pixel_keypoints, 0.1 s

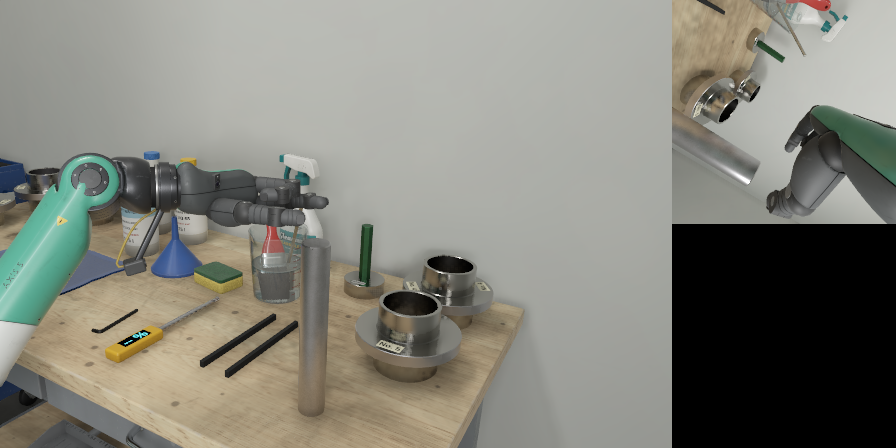R -43 -20 739, 95 15 -26, 29 -25 92, 46, tips 21 12 153, 21 103 154, 9 54 93. Camera 511, 4 -95 -31

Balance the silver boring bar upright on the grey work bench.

R381425529449449528467434531t500500500i500500500m500500500
